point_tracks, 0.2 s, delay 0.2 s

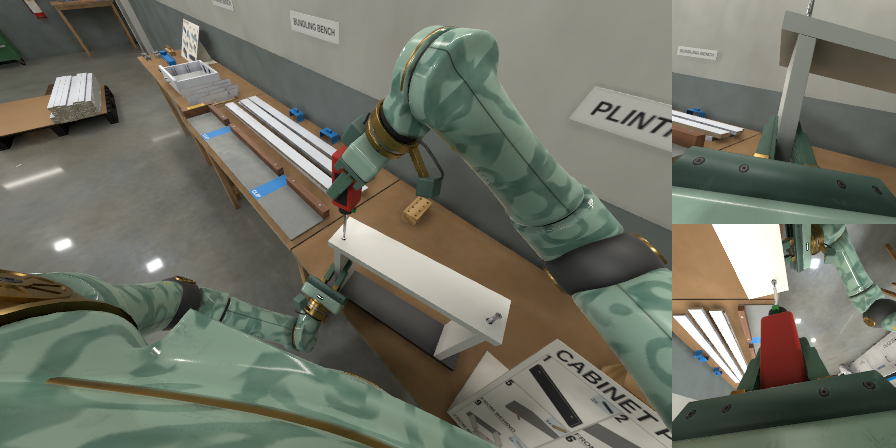R 11 -71 392, -43 33 84, -55 64 -54, 42. L 21 102 601, 52 -83 19, 83 44 -35, 18. Base. Head 21 51. Camera 676, 0 -63 -78
0: (383.7, 137.9, 0.292)
1: (350.5, 173.2, 0.409)
2: (331.5, 192.2, 0.376)
10: (318.9, 301.4, 0.578)
11: (348.9, 264.8, 0.594)
12: (337.1, 257.8, 0.607)
base: (0.000, 0.000, 0.000)
head: (0.361, 0.889)

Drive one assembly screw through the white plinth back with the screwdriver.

0: (381.6, 143.1, 0.298)
1: (349.2, 177.6, 0.414)
2: (332.8, 193.0, 0.386)
10: (319.1, 301.6, 0.578)
11: (346.1, 263.2, 0.597)
12: (339.8, 259.5, 0.604)
